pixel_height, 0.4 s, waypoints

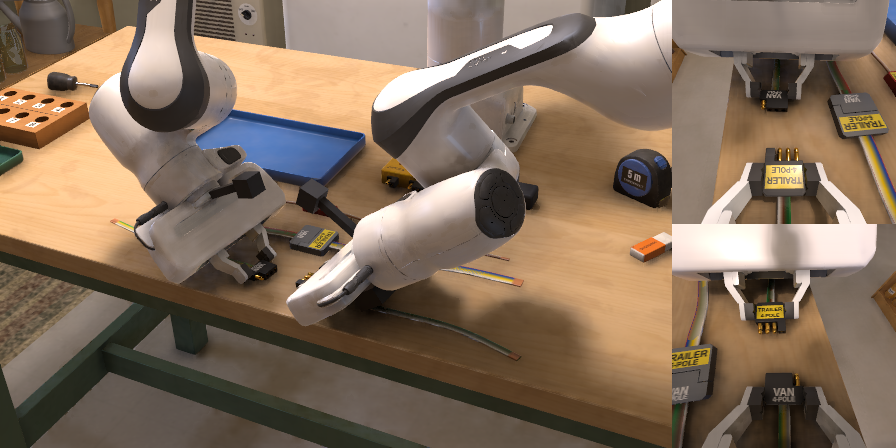R -130 621 912, 63 63 -45, -58 0 -82, 32. L -46 620 871, -67 60 44, 54 -1 84, 32. Camera 637, -2 53 85, 100 4 0

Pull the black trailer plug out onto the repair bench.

R252262014500500500468 L320279015499499499490
